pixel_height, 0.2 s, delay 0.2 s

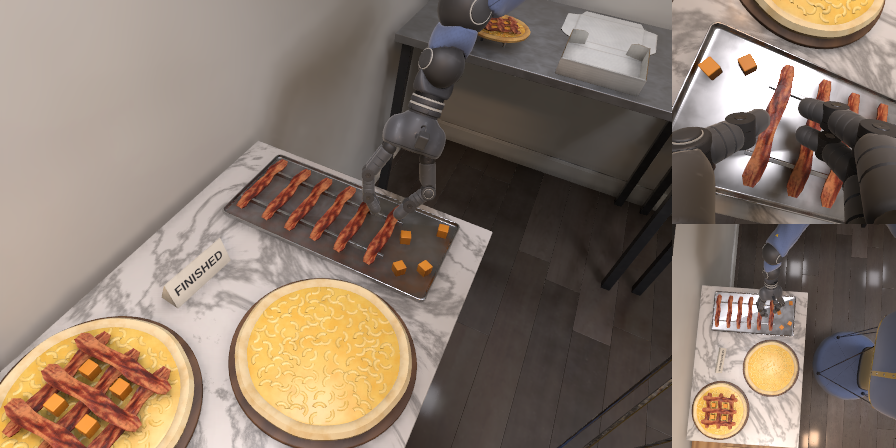R 138 615 645, -25 87 -43, -96 -18 21, 26, tips 0 -25 176, 15 23 178, -15 23 178. Base. Camera 702, 5 72 69, 100 -6 0

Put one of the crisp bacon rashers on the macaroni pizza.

R385222056500501500501t500500501i500500500m500500500 B500500500
